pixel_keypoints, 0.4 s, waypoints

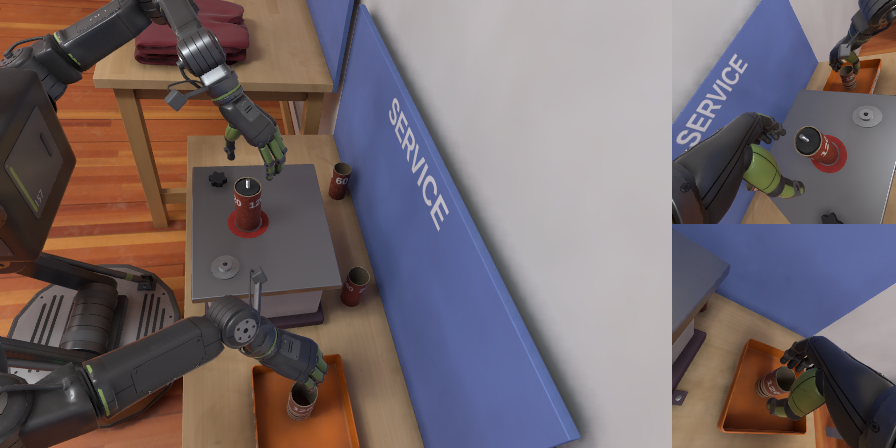R -82 272 793, -15 61 77, 99 16 7, 56, tips 15 11 124, 21 82 125, 4 82 125, -13 83 122, -27 84 109. L -172 -121 833, -16 59 79, -90 -42 14, 77, tips 15 -1 124, 21 -92 126, 4 -93 126, -13 -93 122, -28 -95 107. Base. Camera 957, 16 -61 -77

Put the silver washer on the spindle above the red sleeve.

R413551477392610468435596493t500500500i500500500m500500500l500500500 L383352622369403606405426610t500500500i500500500m500500500r500500499l500501500 B500500500
